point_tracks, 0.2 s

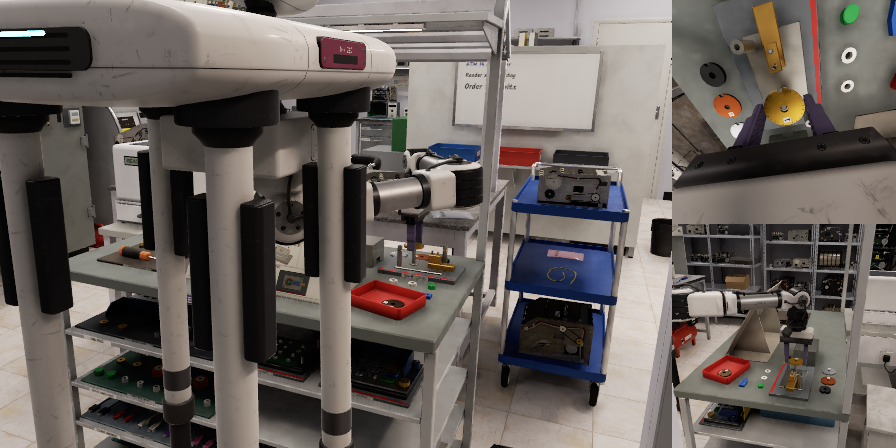R 213 54 1540, 0 97 25, -42 23 -88, 53. Base. Camera 514, 1 -97 -25
0: (415.2, 199.4, 1.511)
1: (417.6, 239.4, 1.573)
2: (409.6, 246.4, 1.508)
base: (0.000, 0.000, 0.000)

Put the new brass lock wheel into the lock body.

0: (414.8, 202.4, 1.512)
1: (416.7, 242.7, 1.570)
2: (409.7, 248.8, 1.514)
